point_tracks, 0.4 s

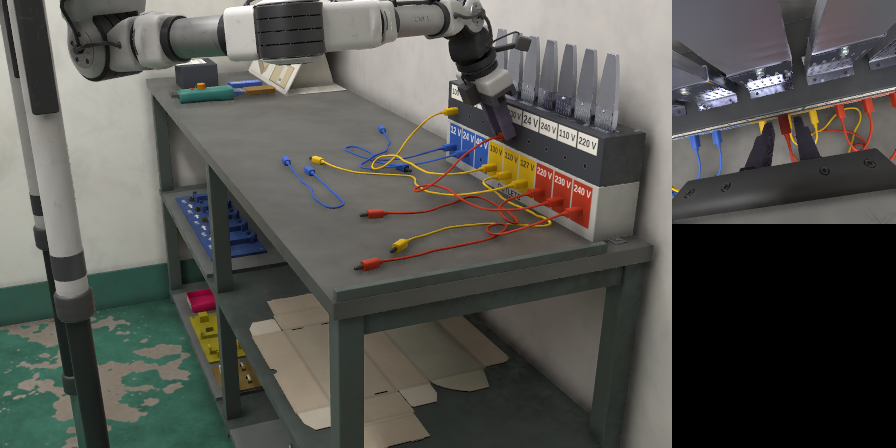R 299 -169 1428, 42 78 47, 35 33 -87, 28. Base. Camera 489, -1 -93 -36
0: (479.6, 70.3, 1.372)
1: (495.0, 125.6, 1.449)
2: (509.2, 131.7, 1.407)
base: (0.000, 0.000, 0.000)

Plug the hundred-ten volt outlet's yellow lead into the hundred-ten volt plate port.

0: (461.2, 54.3, 1.355)
1: (484.7, 112.7, 1.419)
2: (491.2, 119.1, 1.375)
